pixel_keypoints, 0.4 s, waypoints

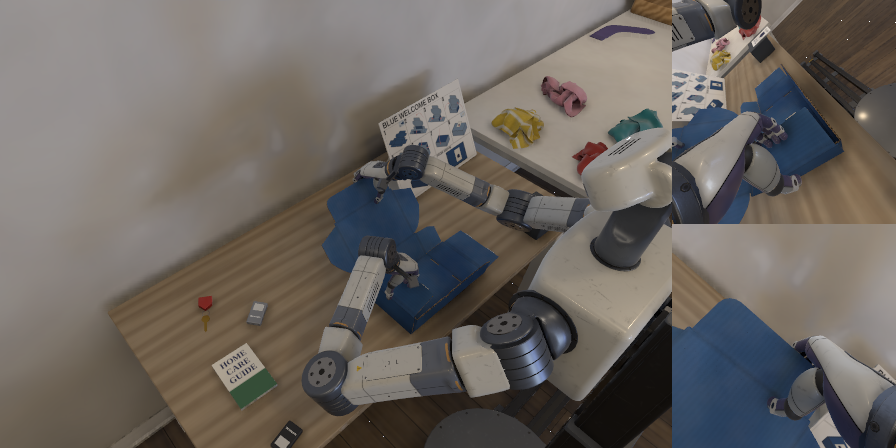R 95 -91 1461, -11 62 77, -74 -57 35, 55, tips 15 12 124, 21 82 125, 4 82 125, -12 82 122, -28 84 109. L 170 172 1298, -7 73 68, -75 41 -52, 59, tips 15 -10 124, 20 -83 126, 4 -84 125, -13 -85 122, -28 -86 109. Base. Camera 1169, 1 -70 -72

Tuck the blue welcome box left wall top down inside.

R550409464551462467534444465t500499500i500500500m500499500r501500499l500501501 L570549501551606499573584502t500500500i500498500m500501499r500500500l500500500 B500500500
